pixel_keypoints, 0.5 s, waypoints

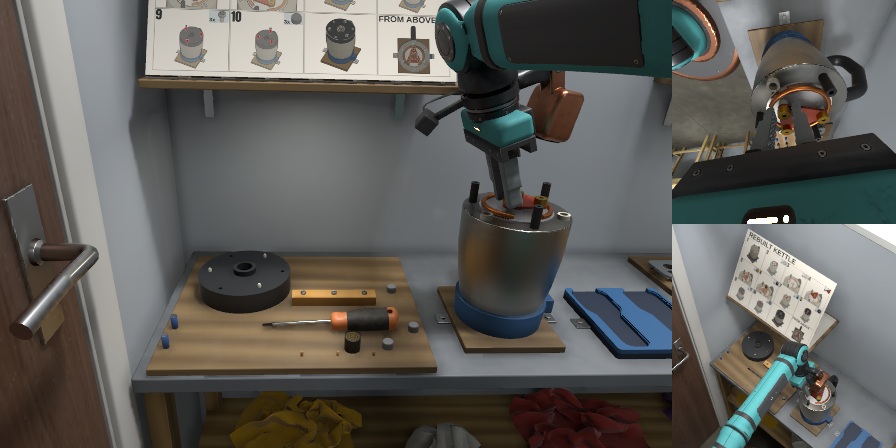R 238 -41 668, 31 85 43, -16 -40 90, 23. Base. Camera 451, 3 -91 -41

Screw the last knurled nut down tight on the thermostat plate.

R688341444689458514656452476 B500500500
